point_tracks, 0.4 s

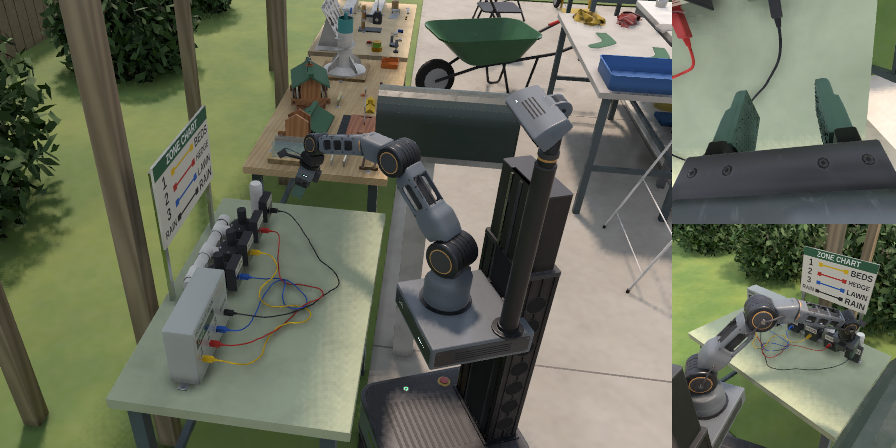R -125 -120 2108, -35 74 57, 15 -55 82, 55. Base. Camera 2061, 2 -83 -56
0: (310.0, 159.7, 2.040)
1: (296.1, 193.6, 2.077)
2: (300.5, 182.4, 2.139)
base: (0.000, 0.000, 0.000)

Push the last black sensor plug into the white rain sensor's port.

0: (319.5, 148.9, 2.012)
1: (309.1, 186.1, 2.044)
2: (314.0, 172.9, 2.118)
